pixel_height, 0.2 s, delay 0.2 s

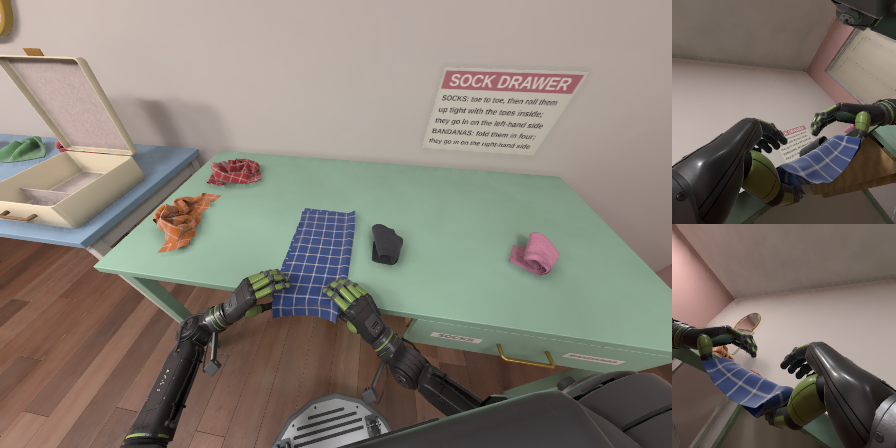R -9 542 266, -68 34 65, -25 -94 24, 62, tips 15 8 124, 21 85 125, 4 86 125, -13 83 122, -28 83 109. L -139 541 285, 84 34 43, -31 94 -14, 64, tips 15 -7 124, 21 -86 126, 4 -86 125, -12 -87 122, -27 -88 109. Base. Head -12 45. Camera 730, 0 71 71, 100 0 0

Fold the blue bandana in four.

R332300190500500500487t500504500i500496500m500494499r500498500l500500500 L281293192500500500467t501474497i499512499m500508499r500507500l500507500 B500500500
